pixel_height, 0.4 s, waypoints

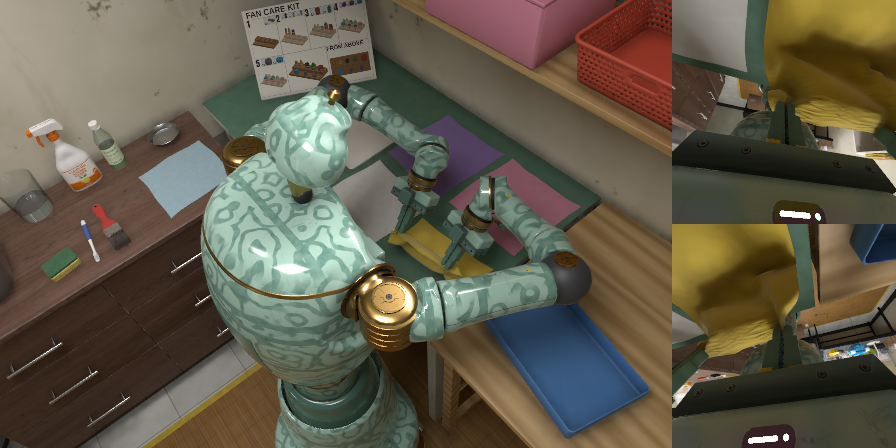R 108 1114 714, -49 83 -28, 49 0 -87, 3. L 6 1121 836, -42 81 -40, 67 -2 -74, 2. Base. Camera 1237, -11 79 61, 99 14 0

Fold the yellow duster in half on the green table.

R456260099495502506502 L408227093495499507499 B500500500
